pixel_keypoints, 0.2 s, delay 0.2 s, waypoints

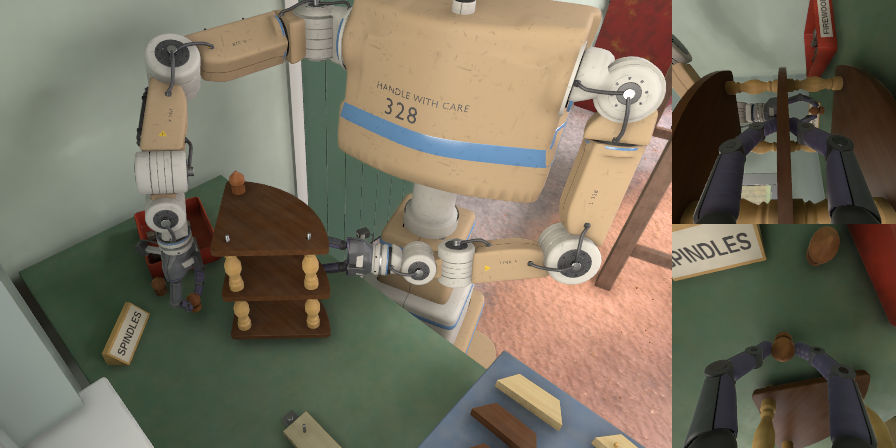R -289 149 971, 0 75 66, 26 -63 73, 22, tips 0 -21 146, 0 18 146. L -75 56 948, -99 -8 8, -1 75 66, 5, tips 0 11 145, 0 -11 145. Base. Camera 802, 0 -75 -66

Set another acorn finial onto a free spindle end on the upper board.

R334509438347587448350571439t500507498i500488496 L521550499462546498461535502t500470481i500543467 B500500500
